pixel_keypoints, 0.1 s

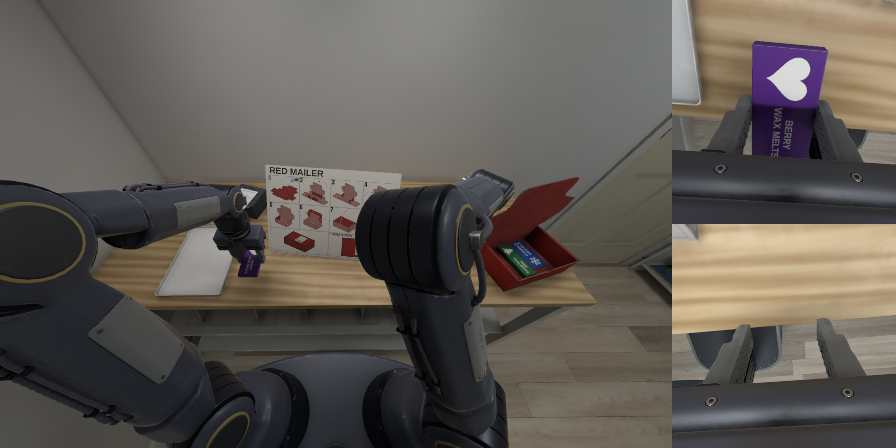R 290 85 600, 0 66 75, 100 0 0, 55. L -241 98 639, 0 66 75, 100 0 1, 51. Base. Head 0 49. Camera 668, 0 -66 -75

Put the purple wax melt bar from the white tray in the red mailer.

R625502500 L416511497440551497418551498
